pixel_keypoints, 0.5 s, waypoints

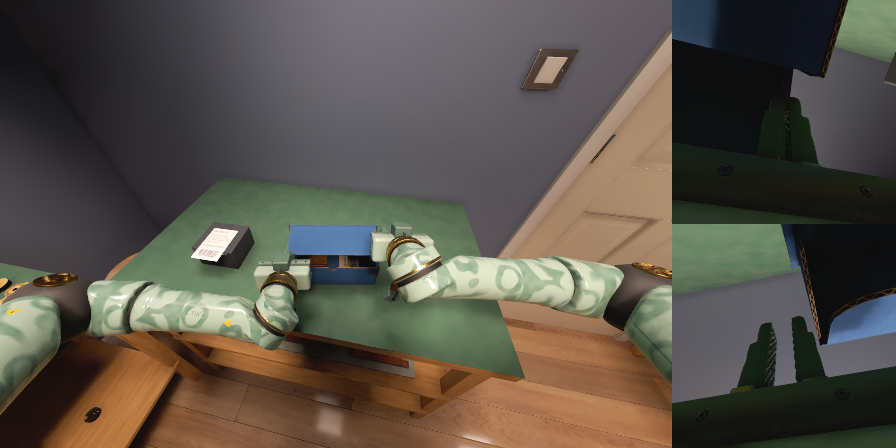R 126 20 529, 2 -25 97, -100 -2 2, 16. L -110 61 562, 0 -49 87, -100 1 1, 2. Base. Camera 542, 0 -74 -68

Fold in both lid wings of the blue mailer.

R560448476559472492527480474 L445586501452535500458535500 B500500500
